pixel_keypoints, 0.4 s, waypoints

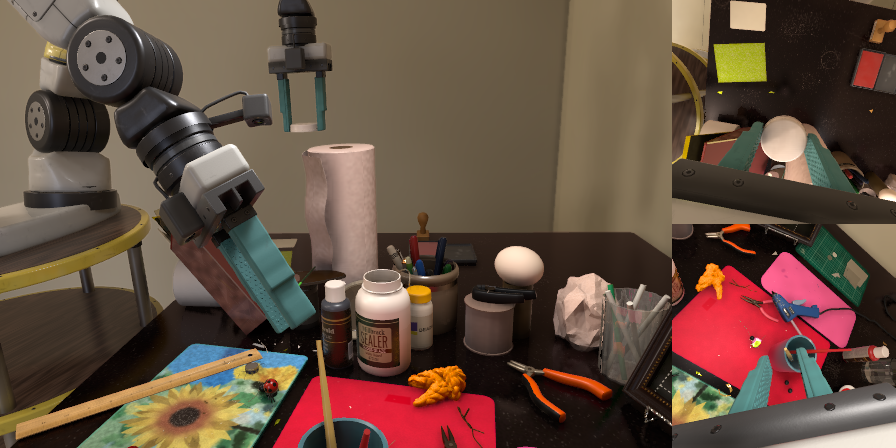R -41 78 426, 55 83 -3, 38 -28 -88, 34. L -60 -190 929, 5 96 26, 98 1 -21, 54. Camera 376, -5 -96 -27

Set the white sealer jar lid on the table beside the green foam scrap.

R376463492443637492461627491 L474316591492404586462404590
